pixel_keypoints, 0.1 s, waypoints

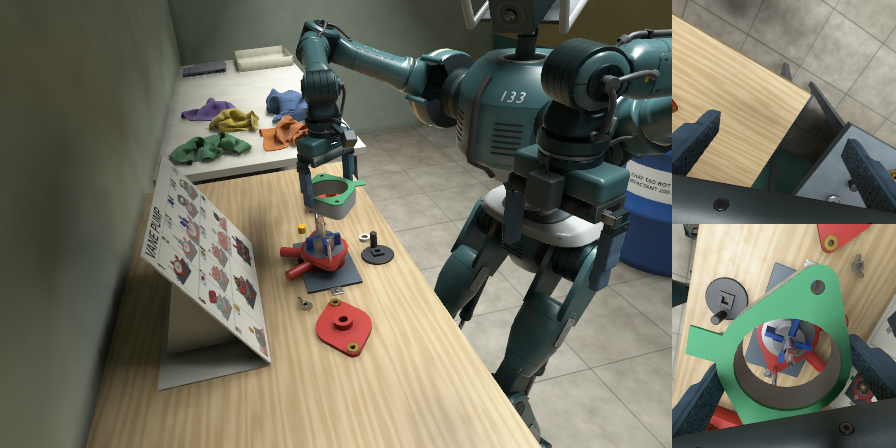R -14 -69 992, 7 86 50, -68 40 -61, 105. L 257 36 577, 8 87 49, 50 40 -77, 110. Base. Camera 624, -8 -87 -49

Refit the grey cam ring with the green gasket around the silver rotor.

R476379528500445523461475531 L730403500 B501500500
